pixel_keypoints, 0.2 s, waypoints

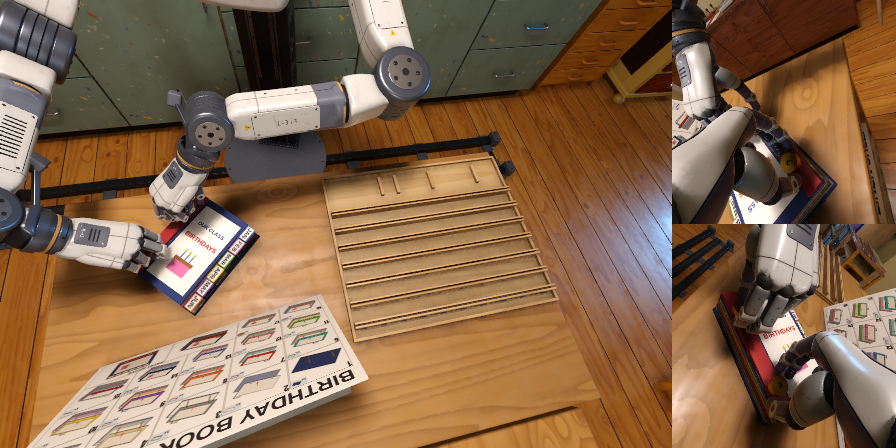R -369 52 590, -8 39 92, 100 -3 10, 31, tips 15 24 124, 23 69 125, 6 70 125, -10 41 66, -21 39 59. L -305 -38 634, -8 40 91, 79 -53 30, 31, tips 15 -24 125, 24 -70 126, 6 -70 126, -10 -40 66, -21 -39 60. Base. Camera 656, 8 -39 -92

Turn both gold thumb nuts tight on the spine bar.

R270503500299540502315538498t500511500i500488500m500488500r500500500l500500499 L327424500358466494345477505t500488500i500513500m500513500r500500500l500500500 B500500500
